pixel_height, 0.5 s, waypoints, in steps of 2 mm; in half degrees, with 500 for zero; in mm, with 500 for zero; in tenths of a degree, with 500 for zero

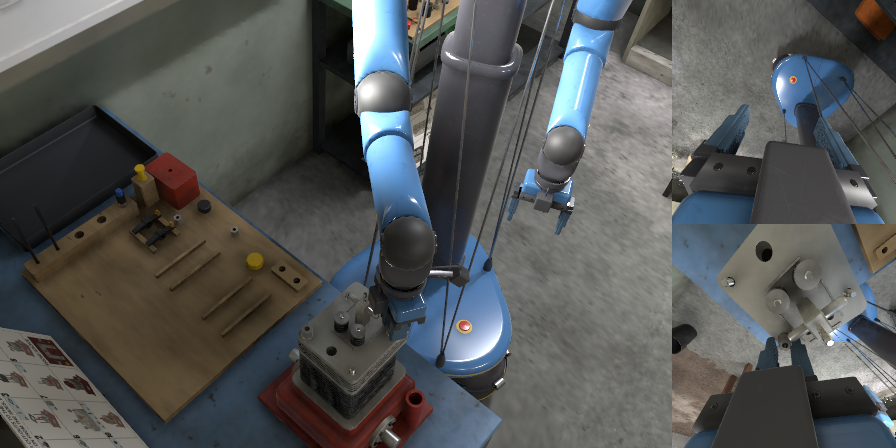R 115 976 576, 0 100 1, -30 -1 95, 21. L 454 1148 944, 0 100 0, -94 0 35, 94. Base. Camera 2040, 2 78 63, 100 -2 0

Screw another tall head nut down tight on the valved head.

R394324532500503500486 L534219446500500500500 B500500500
